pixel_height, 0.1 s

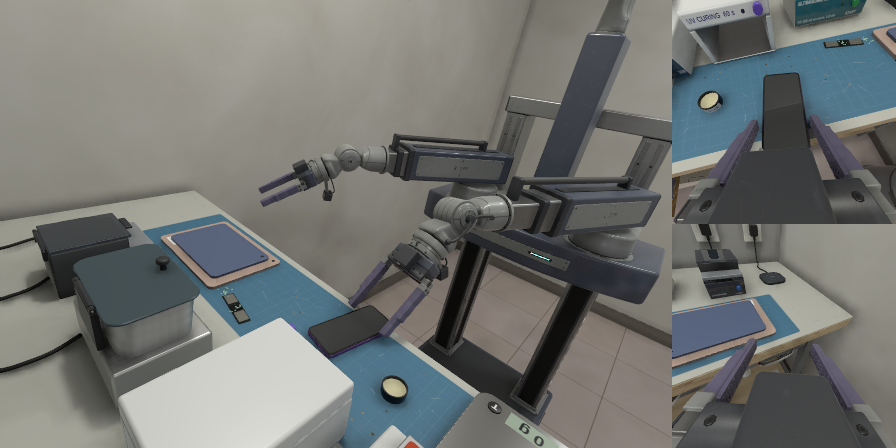R -146 343 867, -86 47 -21, -24 0 97, 80. L 110 397 493, -58 70 -42, -58 0 82, 76. Camera 419, 5 42 91, 99 -12 0

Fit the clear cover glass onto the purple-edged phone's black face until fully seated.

R264194075 L369312026499500503504
